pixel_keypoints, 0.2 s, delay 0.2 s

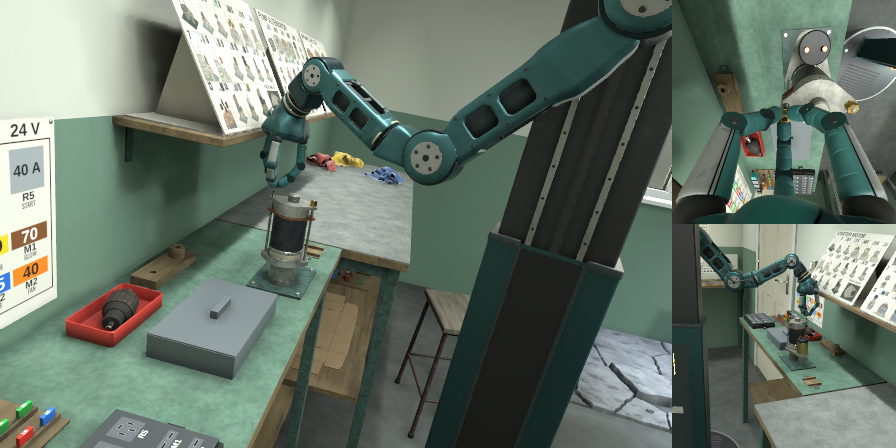R -129 -94 950, -24 92 31, 71 39 -59, 7, tips 0 -11 152, 11 6 151, -10 6 152. Base. Camera 462, 18 -94 -31

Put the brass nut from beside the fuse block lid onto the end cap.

R451352500436432498442437502t500516491i480488487m520488486 B500500500
